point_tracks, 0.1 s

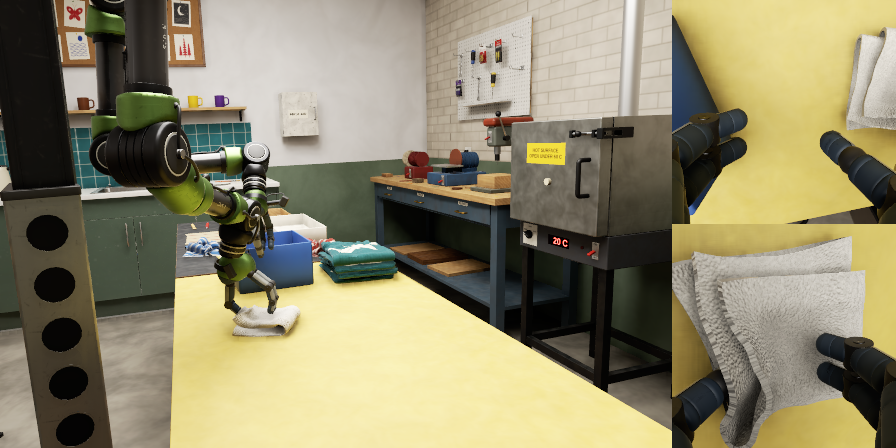R -180 202 1161, 44 89 13, 89 -41 -19, 46, tips 0 -32 145, 12 31 147, -12 31 147. L -189 62 1306, 14 97 20, -8 22 -97, 53, tips 0 35 145, 12 -34 147, -12 -35 147. Base. Camera 1227, -4 -98 -17
0: (232.9, 264.6, 1.145)
1: (244.7, 315.6, 1.167)
2: (269.5, 304.7, 1.154)
3: (0.000, -0.032, 0.145)
4: (0.012, 0.031, 0.147)
5: (-0.012, 0.031, 0.147)
10: (254.6, 201.7, 1.281)
11: (259.2, 250.5, 1.270)
12: (265.5, 243.3, 1.341)
13: (0.000, 0.035, 0.145)
14: (0.012, -0.034, 0.147)
15: (-0.012, -0.035, 0.147)
base: (0.000, 0.000, 0.000)

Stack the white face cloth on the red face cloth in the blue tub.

0: (231.7, 264.4, 1.145)
1: (243.4, 315.5, 1.167)
2: (268.3, 304.5, 1.154)
3: (0.000, -0.033, 0.145)
4: (0.012, 0.032, 0.147)
5: (-0.012, 0.032, 0.146)
10: (254.7, 201.7, 1.281)
11: (259.3, 250.5, 1.270)
12: (265.5, 243.3, 1.341)
15: (-0.012, -0.035, 0.146)
